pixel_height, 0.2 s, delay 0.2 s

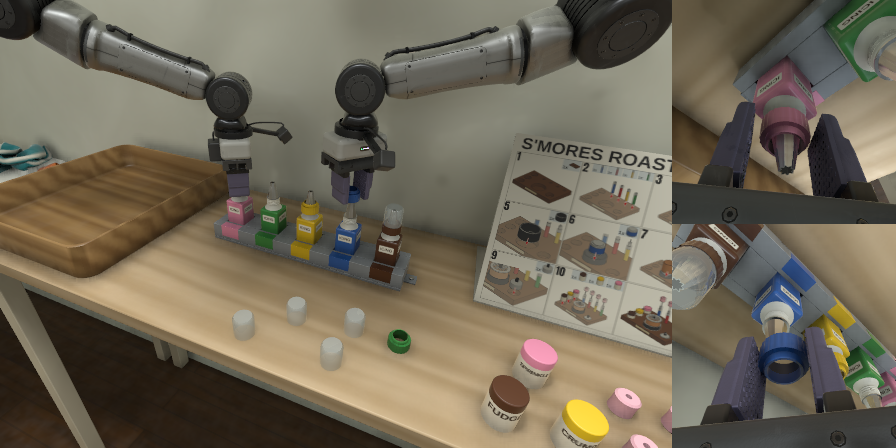R 41 263 559, 0 100 0, -85 0 -53, 33. L -180 308 656, 0 100 0, 29 0 -96, 42. Base. Camera 422, 3 51 86, 100 -6 0

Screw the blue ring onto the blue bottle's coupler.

R352190155500482500496 L237184114500395501500 B500500500
